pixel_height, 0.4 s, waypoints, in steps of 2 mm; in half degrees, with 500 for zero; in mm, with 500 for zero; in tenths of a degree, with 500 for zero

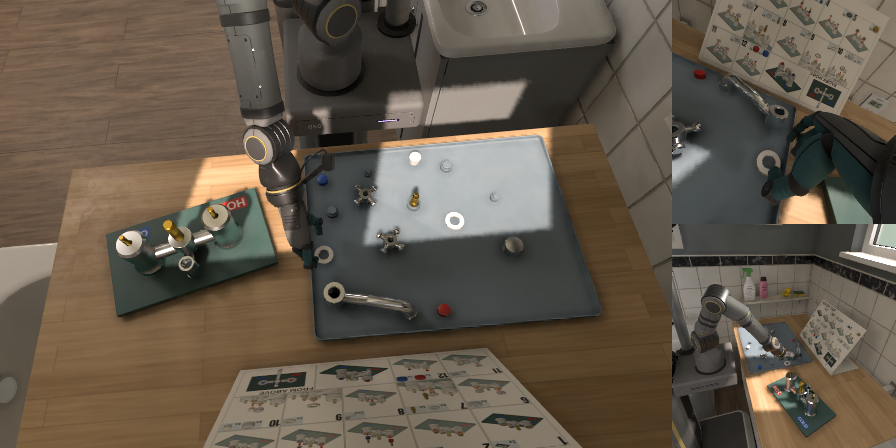R -54 721 282, 36 93 -3, -10 1 -99, 26, tips 13 13 91, 13 66 91, 6 36 63. Base. Camera 1600, -3 91 41, 100 3 0

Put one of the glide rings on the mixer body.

R324254426499498499501t500500500i500500500m500500500 B500500500
